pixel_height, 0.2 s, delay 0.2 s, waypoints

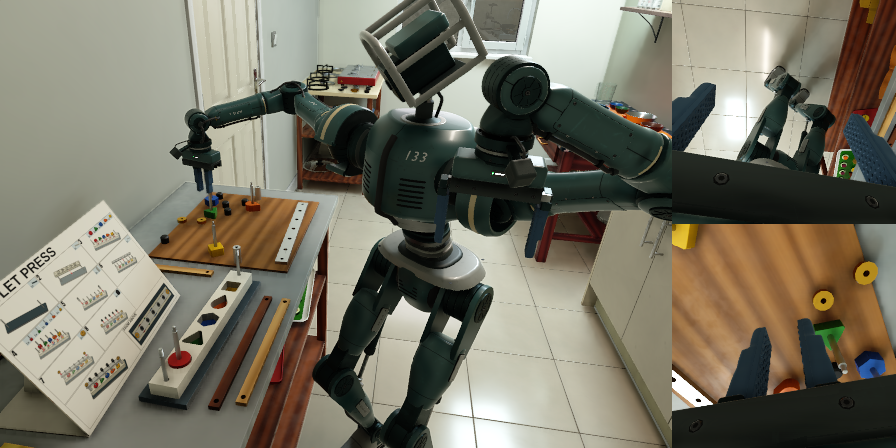R -389 585 1330, 0 100 -1, -91 1 42, 25. L 213 316 564, 0 100 0, -96 0 29, 110. Base. Camera 740, 1 47 88, 100 -3 0

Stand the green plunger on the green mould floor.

R206179145501501501500 L483238425500501500500 B500500500
